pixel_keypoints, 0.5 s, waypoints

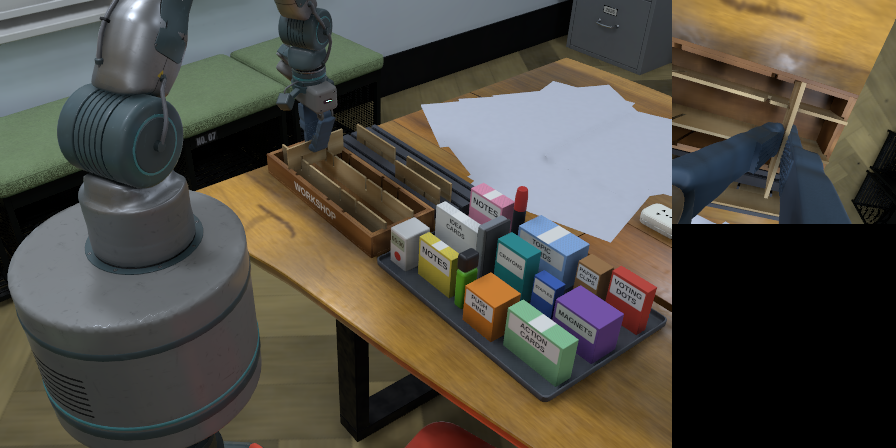R -42 -155 1470, 5 80 60, -56 -47 68, 3. Base. Camera 1556, -3 -81 -58

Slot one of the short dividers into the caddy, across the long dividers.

R476311506481394507476389504 B500500500
